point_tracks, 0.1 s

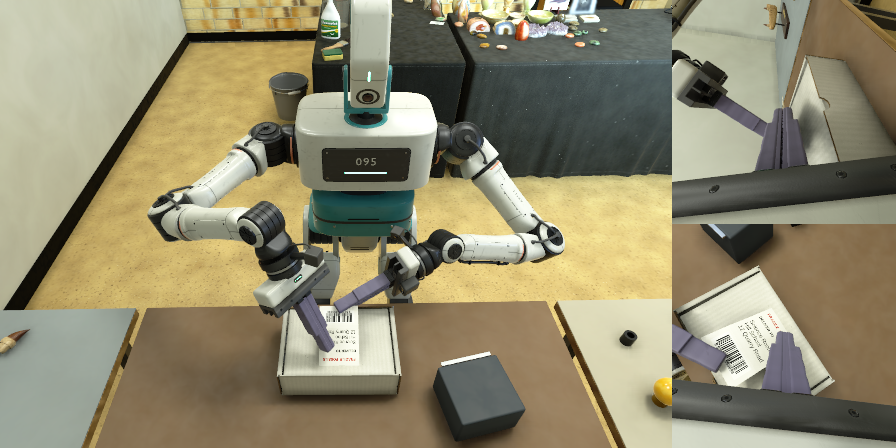R -20 219 798, 39 85 36, -64 53 -55, 0. L 11 164 863, -86 45 -24, 1 48 88, 0. Base. Camera 827, -1 -73 -68
0: (296.5, 290.5, 0.755)
1: (327.8, 338.4, 0.804)
2: (320.7, 345.9, 0.793)
10: (390.5, 276.2, 0.892)
11: (340.5, 306.8, 0.872)
12: (340.5, 303.6, 0.855)
base: (0.000, 0.000, 0.000)

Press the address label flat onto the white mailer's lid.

0: (307.3, 297.2, 0.768)
1: (337.6, 344.0, 0.816)
2: (330.6, 351.5, 0.805)
10: (389.9, 279.0, 0.905)
11: (340.6, 309.2, 0.885)
12: (340.6, 306.1, 0.868)
